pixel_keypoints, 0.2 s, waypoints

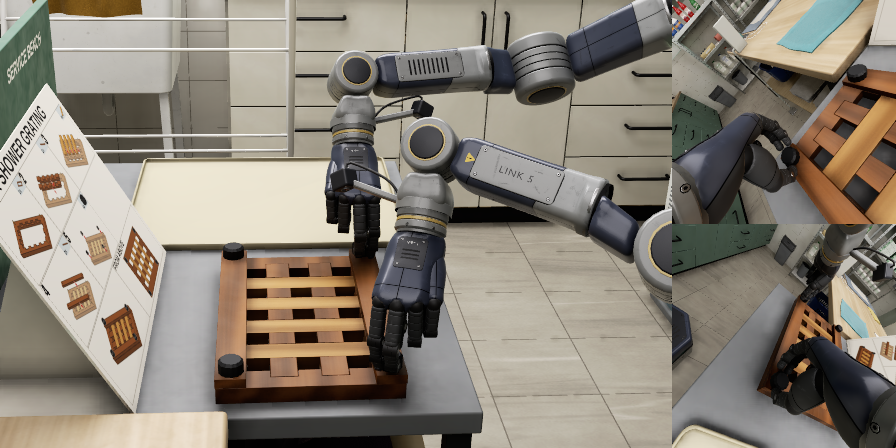R 39 25 1455, -2 91 41, 4 41 -91, 30, tips 15 26 124, 24 71 125, 6 70 125, -10 40 66, -22 39 59. L 64 146 1178, -2 91 41, 27 -39 88, 31, tips 15 -24 124, 24 -70 125, 6 -70 125, -10 -40 66, -21 -39 60. Base. Camera 1545, 2 -91 -41

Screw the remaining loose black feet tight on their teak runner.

R528409500525516499526536502t500501500i500498501m500498501r500499500l500500500 L558548500558674498549701503t500497500i500505500m500504500r500500500l500500500 B500500500
